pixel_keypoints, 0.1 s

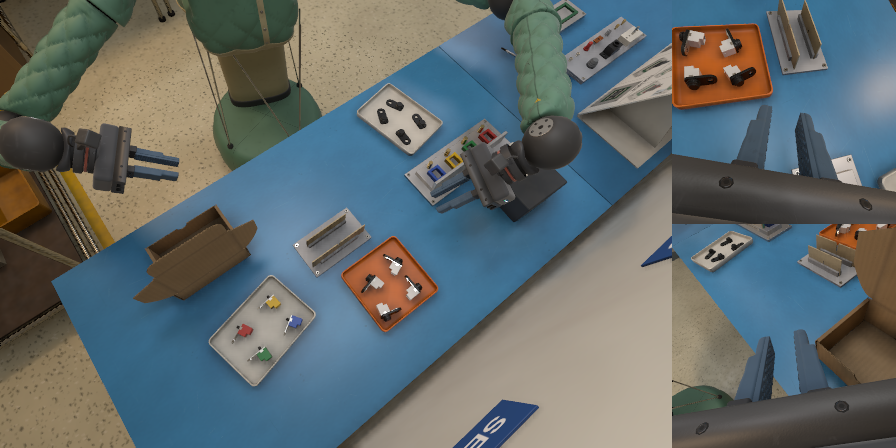R -312 -105 718, 85 11 52, 10 93 -36, 20. L 205 -46 741, -73 42 54, -26 -90 36, 24. Base. Camera 1692, 3 -36 -93

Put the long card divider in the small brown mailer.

R262397500336402500335430500 L659428491596457497604487498 B500500500
